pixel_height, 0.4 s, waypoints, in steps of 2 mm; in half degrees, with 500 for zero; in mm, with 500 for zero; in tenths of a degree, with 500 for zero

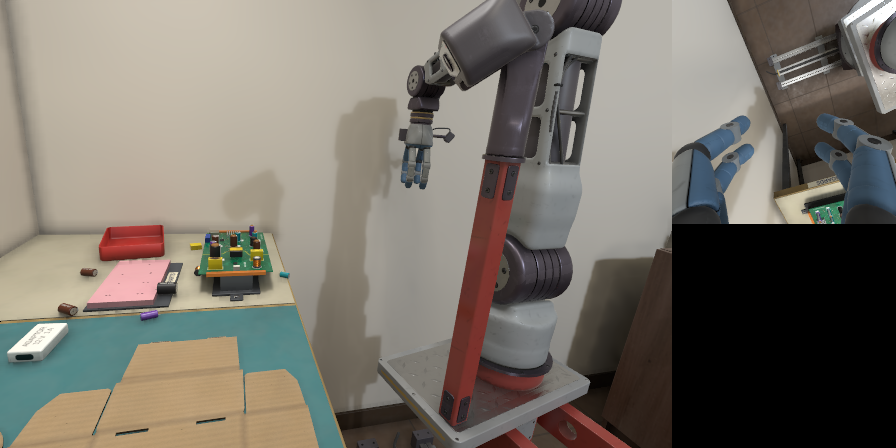R 220 129 975, 0 100 -1, -5 -1 -100, 74, tips 18 -45 147, 18 45 147, -18 45 147, -18 -45 147. Base. Camera 1129, 2 26 96, 100 -8 0

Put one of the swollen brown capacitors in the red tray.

R412180500500500500501t500500500i500500500m500500500r500500500 B537493633
